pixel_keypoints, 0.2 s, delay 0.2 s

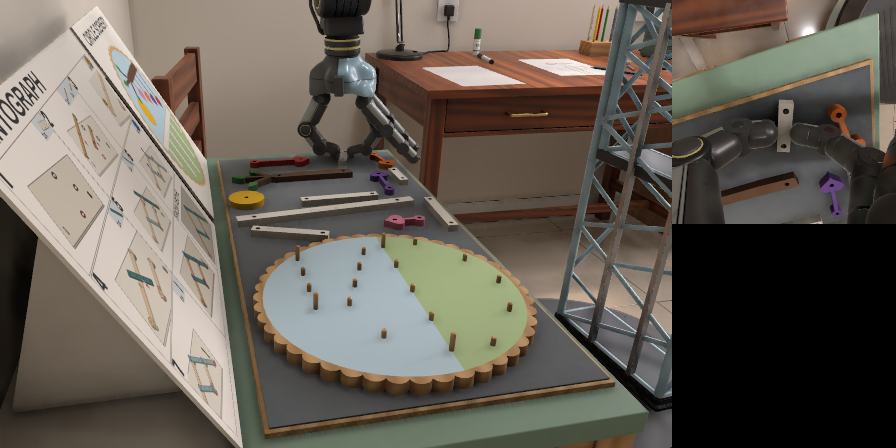R 14 -122 1097, 2 91 42, 99 3 -11, 11, tips 0 -18 158, 30 122 159, 0 16 160, -30 123 158. Camera 1123, 2 -91 -42

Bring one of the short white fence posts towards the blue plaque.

R506296500500396500513397500t500503499i500500499m500495500r500500500
